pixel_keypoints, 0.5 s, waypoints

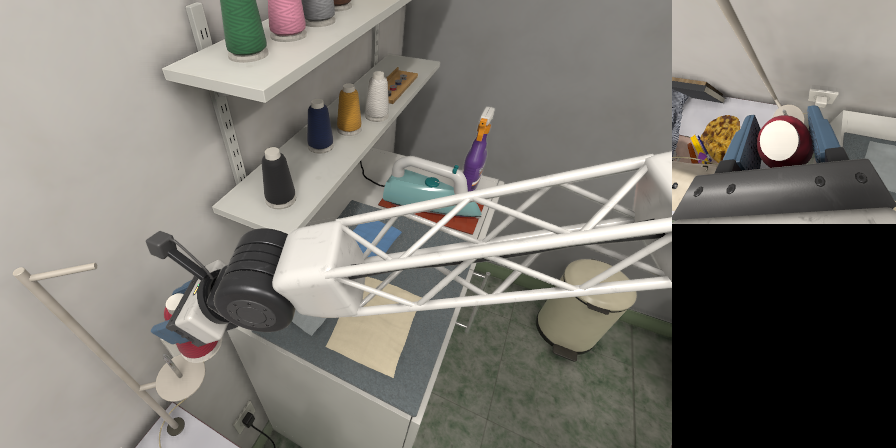R -231 132 535, -77 35 53, 17 -69 70, 51. Camera 825, -4 -72 -69

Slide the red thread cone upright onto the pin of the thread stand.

R338613532283671531306615520
